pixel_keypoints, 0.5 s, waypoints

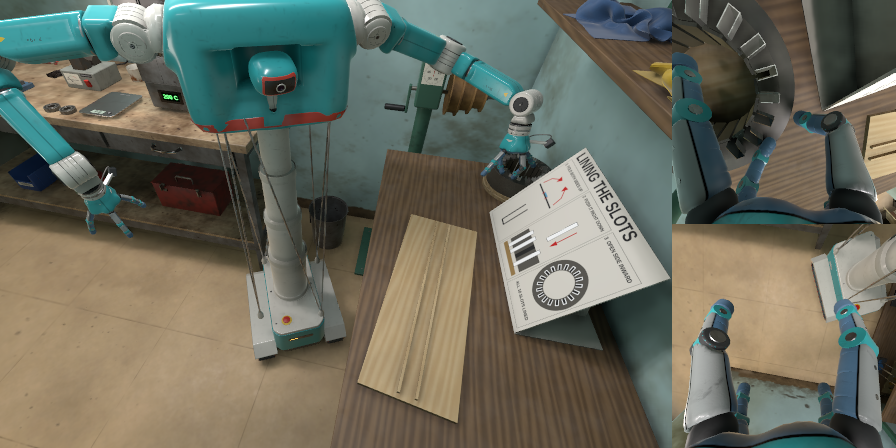R -641 -19 961, -8 51 86, 66 67 -34, 126, tips 0 -73 123, 72 0 123, 0 72 123, -72 0 123. L 549 -162 1042, 3 86 51, 31 48 -82, 32, tips 0 23 123, 96 0 108, 0 -22 123, -96 0 108. Base. Camera 1605, 3 -71 -71

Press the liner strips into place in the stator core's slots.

R261453500t500500500i500500500m500500500r500500500 L680367502678428499664418506t500500500i500500500m500498501r501500500 B500500500
